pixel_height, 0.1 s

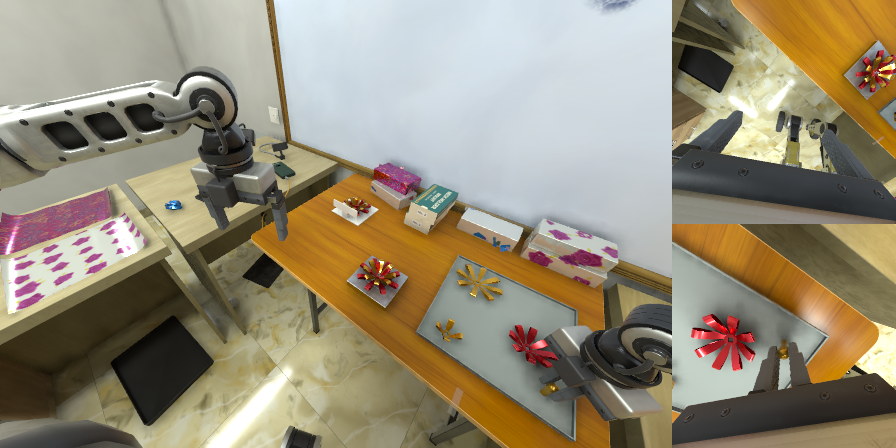R 393 485 115, 0 100 0, 7 0 -100, 14. L -153 270 306, 0 100 0, 97 0 -24, 110. Base. Camera 524, 0 65 76, 100 0 0

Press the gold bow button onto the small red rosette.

R554386041500500500486
